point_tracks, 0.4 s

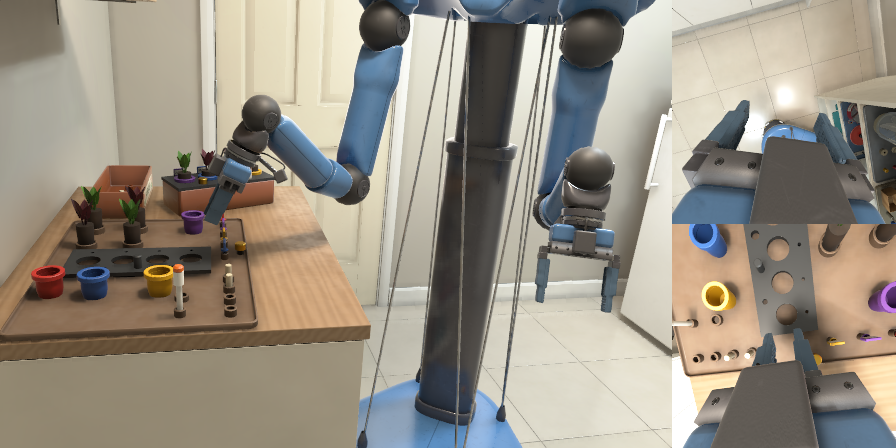R -248 -20 1165, -47 86 20, -23 -34 91, 28. L 397 128 969, -14 99 -4, -97 -13 22, 94. Base. Camera 495, 5 -94 -33
0: (237.6, 160.5, 1.140)
1: (212.2, 217.1, 1.143)
2: (211.3, 209.4, 1.186)
10: (580.5, 228.2, 0.974)
11: (536.4, 293.9, 0.982)
12: (608.3, 304.4, 0.957)
base: (0.000, 0.000, 0.000)

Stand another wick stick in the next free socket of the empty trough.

0: (250.7, 180.3, 1.066)
1: (225.4, 241.8, 1.064)
2: (221.3, 232.9, 1.106)
10: (580.6, 228.3, 0.974)
11: (536.4, 294.0, 0.982)
12: (608.3, 304.5, 0.957)
